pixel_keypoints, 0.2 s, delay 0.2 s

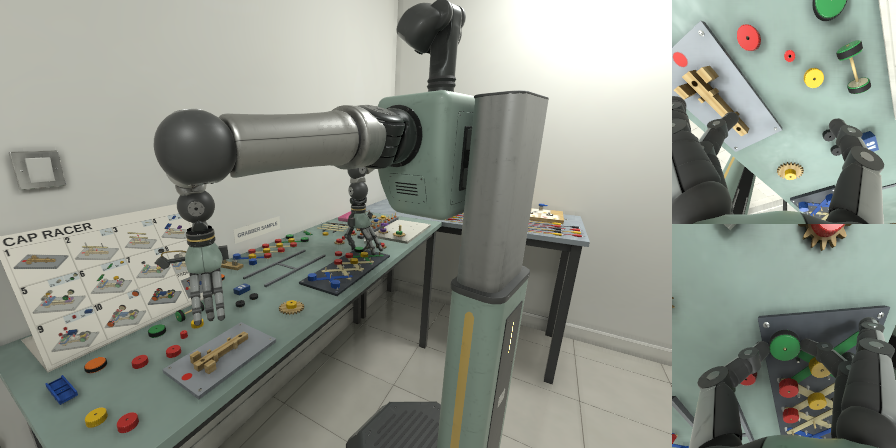R 94 94 1265, 3 97 25, 83 11 -55, 35, tips 0 -26 143, 23 87 141, 0 27 146, -23 78 145. L -302 184 746, 2 96 27, -36 -24 90, 108, tips 0 64 146, 23 -102 129, 0 -61 147, -23 -102 129. Base. Camera 460, -1 -96 -27

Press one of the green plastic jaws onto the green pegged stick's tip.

R521489500515530503530533496t500491501i500508494m500507500r500514492 L309574348321636345316674359t500489499i500501501m500517500r500500500 B500500500
